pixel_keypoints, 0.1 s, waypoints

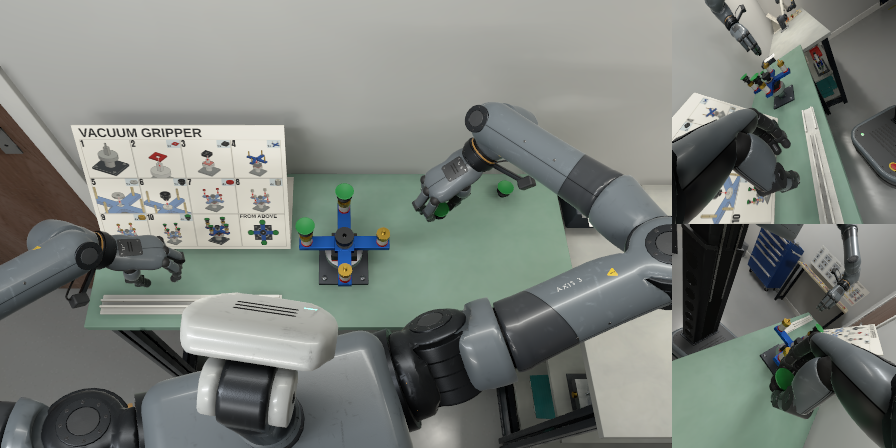R 204 -29 1071, 1 44 90, -93 33 -15, 23, tips 17 27 123, 25 67 125, 6 66 124, -13 41 60. L -340 103 1054, 0 46 89, -94 31 -16, 36, tips 17 -20 124, 26 -72 124, 6 -73 124, -13 -41 67. Camera 1141, 0 -45 -89

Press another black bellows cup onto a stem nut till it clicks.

R569440478568483479555491480t499503500i500497499m500499499r500500501 L304539500311584500336571499t500500500i500500500m500499500r500500500
